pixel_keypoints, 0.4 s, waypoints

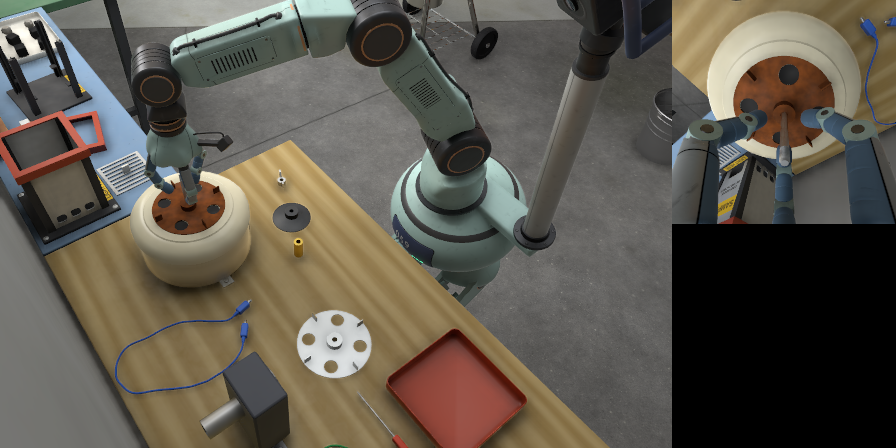R -286 -69 1049, -4 64 77, -50 65 -57, 41, tips 0 -28 146, 25 14 146, -24 14 147. Base. Camera 955, 4 -64 -77

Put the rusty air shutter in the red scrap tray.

R341397529363448528341481526t500500500i500500500m500500500 B500500500
